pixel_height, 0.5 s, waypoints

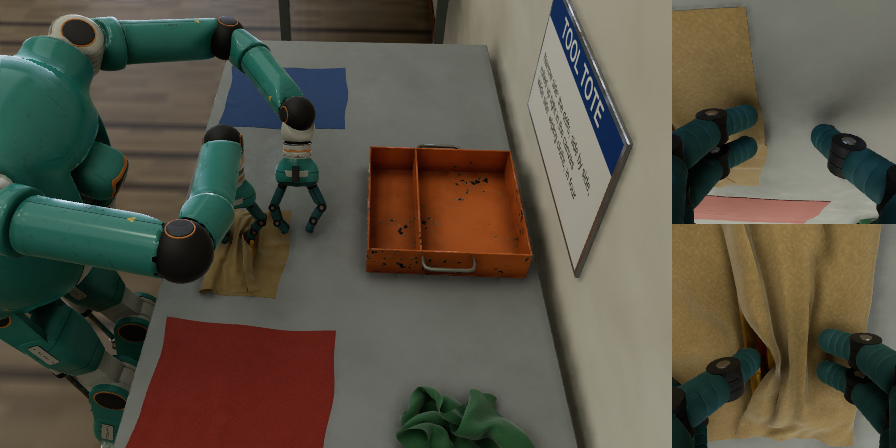R -200 985 942, 2 100 0, -100 2 4, 36, tips 0 -24 145, 12 30 146, -12 29 146. L -83 999 980, -2 86 -51, 100 0 -4, 34, tips 0 26 145, 12 -25 147, -12 -25 147. Base. Camera 1022, 0 71 70, 100 0 0

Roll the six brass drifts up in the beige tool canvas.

R247240059500500503502t500495500i500497500m500498500 L288210047522500499504t500502500i500498499m500498500
